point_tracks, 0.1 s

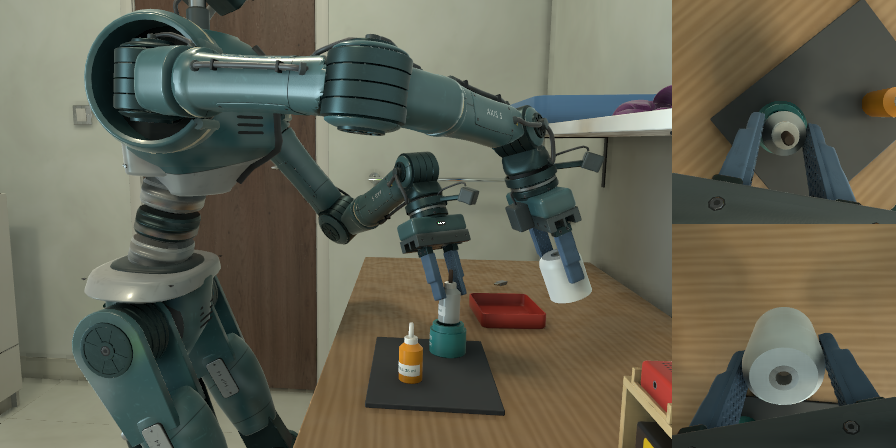R 325 63 823, 37 91 17, 13 13 -98, 57. L 182 107 921, 22 95 -23, -85 8 -51, 33. Base. Camera 1129, 0 -99 -14
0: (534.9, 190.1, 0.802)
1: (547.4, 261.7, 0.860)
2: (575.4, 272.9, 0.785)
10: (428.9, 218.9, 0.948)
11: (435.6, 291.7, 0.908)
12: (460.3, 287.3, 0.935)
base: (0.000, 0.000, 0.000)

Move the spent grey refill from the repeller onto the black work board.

0: (534.8, 189.9, 0.802)
1: (549.0, 262.1, 0.856)
2: (573.4, 271.9, 0.790)
10: (429.2, 209.3, 0.946)
11: (436.4, 281.8, 0.906)
12: (460.0, 277.8, 0.932)
